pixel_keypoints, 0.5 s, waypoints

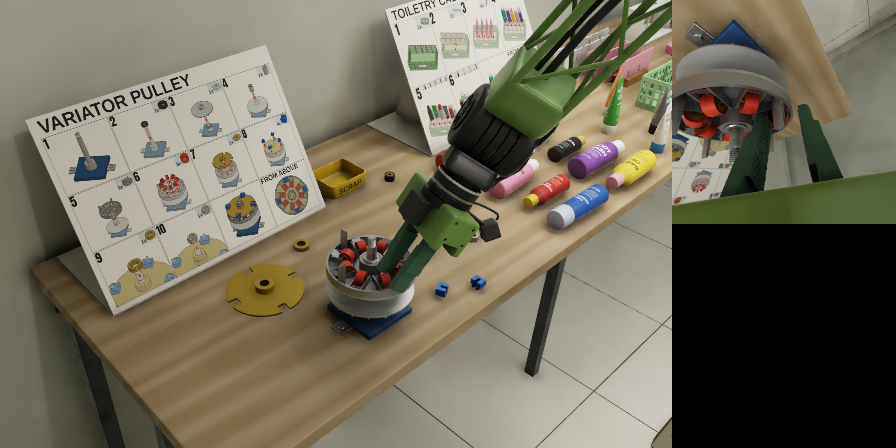R 71 76 923, -51 79 33, 35 55 -76, 31. Base. Camera 1495, 0 -82 -58

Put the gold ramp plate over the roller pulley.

R599428481556537484582566489 B500500500
